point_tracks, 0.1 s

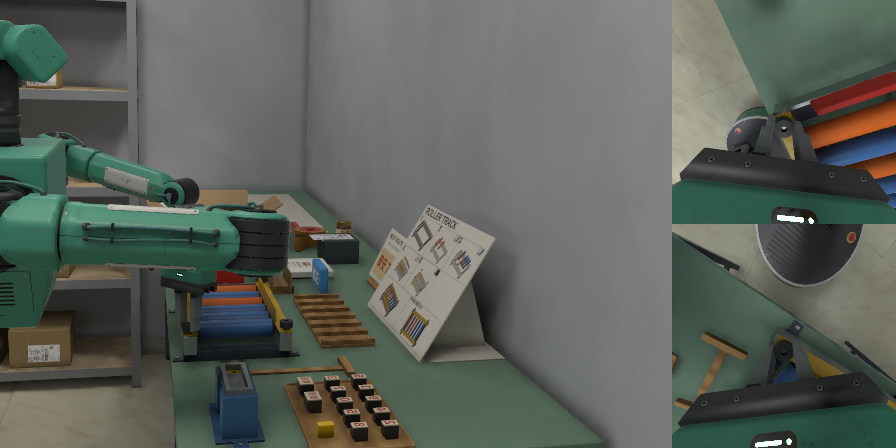R -298 201 1666, -3 98 19, -83 -14 54, 25. L -379 131 2023, -2 98 19, 95 8 -31, 25. Base. Camera 600, 3 -98 -19
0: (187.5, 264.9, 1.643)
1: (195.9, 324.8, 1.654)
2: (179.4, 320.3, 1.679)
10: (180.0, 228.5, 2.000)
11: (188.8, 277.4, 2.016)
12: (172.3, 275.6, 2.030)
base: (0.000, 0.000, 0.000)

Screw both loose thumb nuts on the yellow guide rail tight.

0: (187.7, 264.7, 1.644)
1: (189.8, 323.7, 1.659)
2: (185.6, 321.0, 1.675)
10: (179.8, 228.2, 2.000)
11: (183.0, 276.9, 2.016)
12: (177.5, 275.5, 2.028)
